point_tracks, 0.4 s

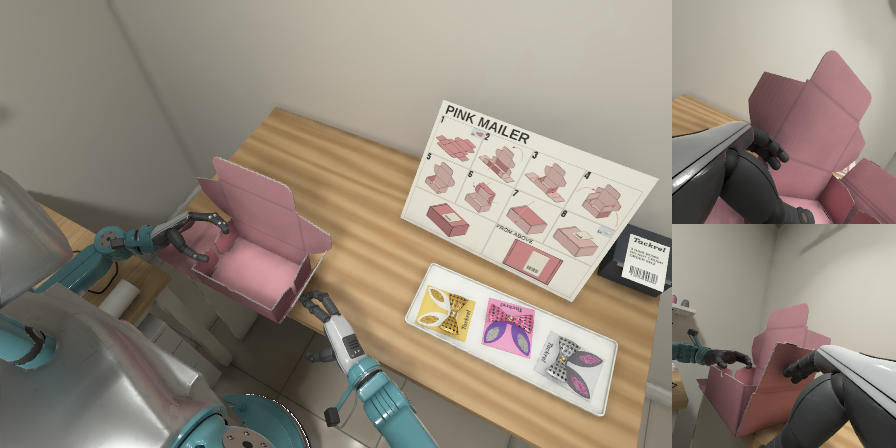R -55 205 823, -66 0 75, -5 -100 -5, 96, tips 15 -12 123, 21 104 125, 4 106 125. L -275 42 933, 88 45 -11, -46 82 -32, 62, tips 15 -8 124, 21 -85 126, 4 -85 125. Base. Camera 873, -6 -55 -83
0: (348.7, 339.1, 0.733)
1: (308.8, 354.9, 0.826)
2: (305.8, 297.2, 0.821)
3: (0.015, -0.012, 0.123)
4: (0.021, 0.104, 0.125)
5: (0.004, 0.106, 0.125)
10: (167.7, 217.7, 0.946)
11: (202.1, 257.4, 0.919)
12: (222.6, 226.6, 0.946)
13: (0.015, -0.008, 0.124)
14: (0.021, -0.085, 0.126)
15: (0.004, -0.085, 0.125)
base: (0.000, 0.000, 0.000)

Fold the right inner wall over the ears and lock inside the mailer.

0: (347.9, 316.0, 0.728)
1: (320.1, 335.5, 0.833)
2: (300.6, 282.8, 0.815)
4: (0.021, 0.106, 0.124)
10: (168.3, 218.9, 0.949)
11: (202.2, 259.3, 0.922)
12: (223.5, 227.2, 0.950)
13: (0.007, -0.004, 0.123)
14: (0.021, -0.086, 0.126)
15: (0.003, -0.085, 0.126)
